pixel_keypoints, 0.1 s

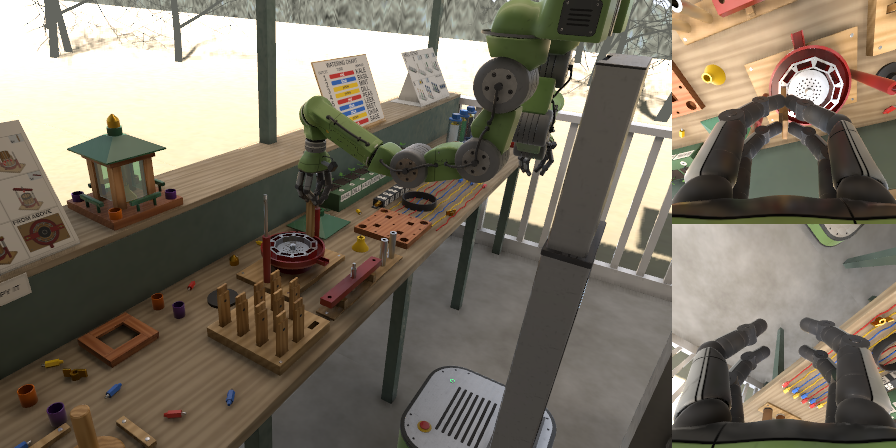R 743 -201 1798, -5 90 44, -98 4 -18, 35, tips 18 -26 147, 18 26 147, -18 26 147, -18 -26 147. L -64 -73 1397, -4 90 44, -78 24 -57, 0, tips 18 7 146, 18 -6 145, -18 -8 147, -18 12 146. Base. Camera 785, 5 -90 -44

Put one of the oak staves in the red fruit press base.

R702373500702419501687419500t500499500i500500500m500500500r500499500 L478405501475464501480462501t500498499i500503499m500505498r500495498 B500500500
